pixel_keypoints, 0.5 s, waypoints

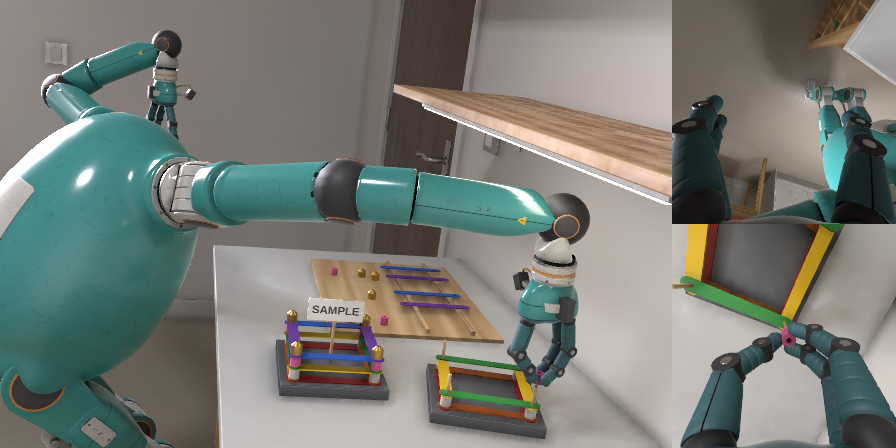R 293 217 1055, -6 95 30, 93 -6 37, 2, tips 0 -9 145, 12 12 146, -12 7 145. L -441 -215 1842, -11 97 24, 57 26 -78, 126, tips 0 75 145, 12 -74 147, -12 -74 147. Base. Camera 537, 11 -96 -25

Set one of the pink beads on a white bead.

R707631507691744508700742506t500506498i500491497m500500501 L329302500 B500500500
